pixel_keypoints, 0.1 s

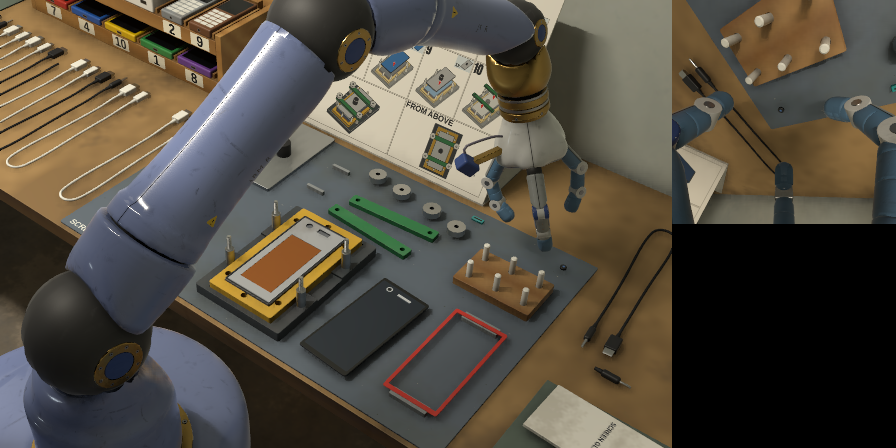R 260 -9 1224, 23 83 50, 9 -53 84, 81, tips 0 -55 147, 40 23 146, -40 23 146. Base. Camera 865, 2 -76 -65

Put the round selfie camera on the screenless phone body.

R698370498709519509703467494t500508499i489494489m511494489 B500500500
